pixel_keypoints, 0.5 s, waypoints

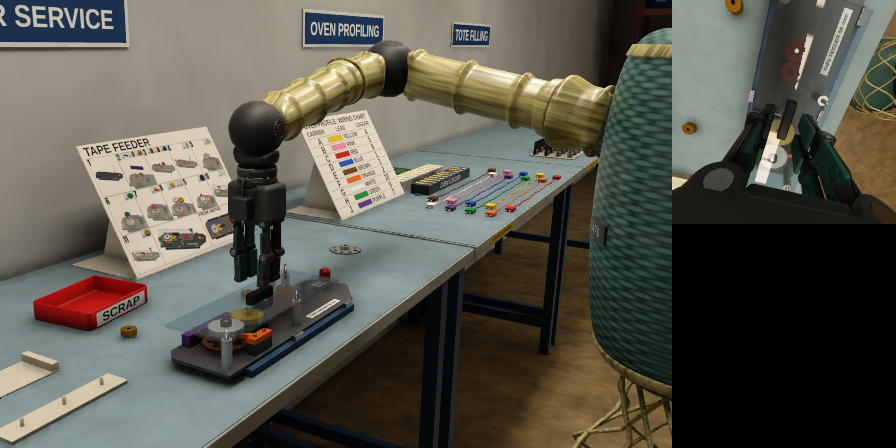R -128 75 1148, -3 97 25, 87 15 -47, 32. Base. Camera 488, 2 -97 -25

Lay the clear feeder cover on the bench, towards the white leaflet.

R423488507411589506437598507 B500500500
